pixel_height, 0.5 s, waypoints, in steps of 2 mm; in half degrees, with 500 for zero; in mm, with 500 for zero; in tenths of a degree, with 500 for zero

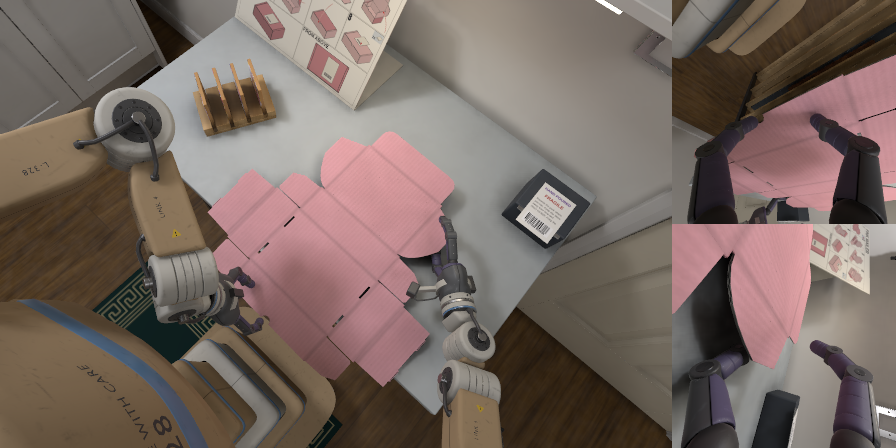R 241 774 260, -4 31 95, -1 -95 31, 62, tips 0 -40 146, 0 39 146. L -134 823 127, 33 94 10, -28 0 96, 61, tips 0 39 146, 0 -39 147. Base. Camera 1670, 4 94 34, 100 -4 0

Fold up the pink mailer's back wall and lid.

R438234448500500500501t500500499i500500500 L265288435504504481501t500501500i500500500 B500500500
